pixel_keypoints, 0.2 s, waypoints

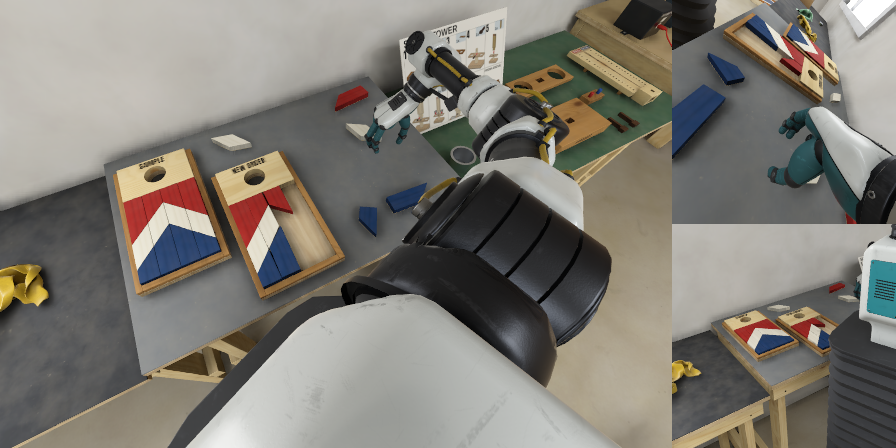R 138 -217 812, 0 49 87, -94 30 -17, 55, tips 15 12 124, 24 82 125, 7 82 125, -10 40 66, -21 39 60. Base. Head -48 60. Camera 667, 0 -49 -87

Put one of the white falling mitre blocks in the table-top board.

R557323501561374500539383502t500500500i500500500m500500500r500500500l500500500 B492485517 E503499
